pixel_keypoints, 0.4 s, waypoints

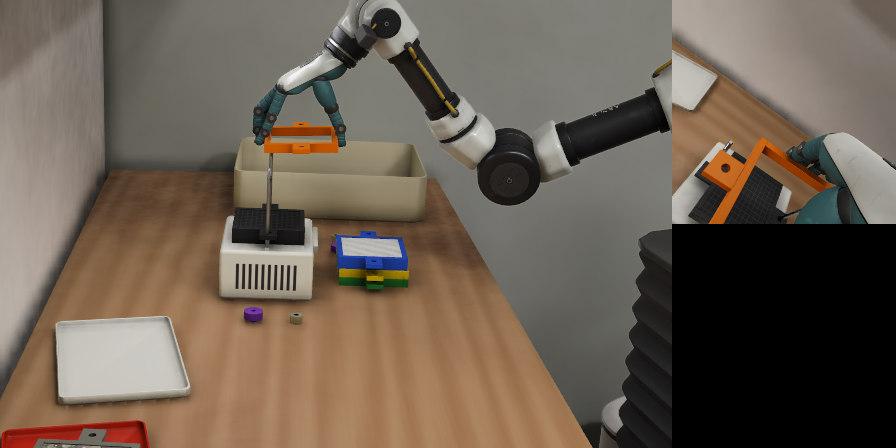R -55 -130 1714, -5 96 26, -100 -3 -6, 96, tips 16 -15 121, 21 109 123, 4 105 124, -13 105 122, -28 101 104. Base. Camera 623, 5 -95 -30

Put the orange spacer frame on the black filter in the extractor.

R437269494471389494398384494t498523504i499483505m500495501r500494501l500501500 B500500500
